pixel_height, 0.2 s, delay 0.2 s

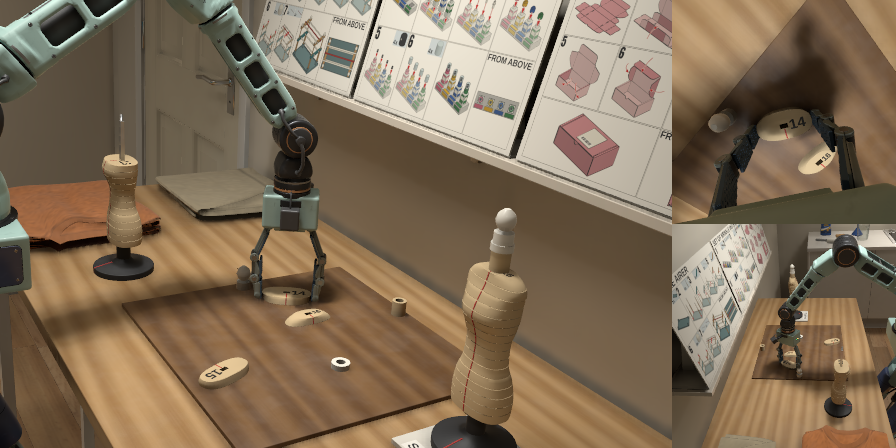R -45 606 1354, 0 100 0, 100 0 1, 88. Base. Camera 634, 2 33 94, 100 -7 0

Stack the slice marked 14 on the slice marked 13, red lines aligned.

R286287030500500500492 B500500500
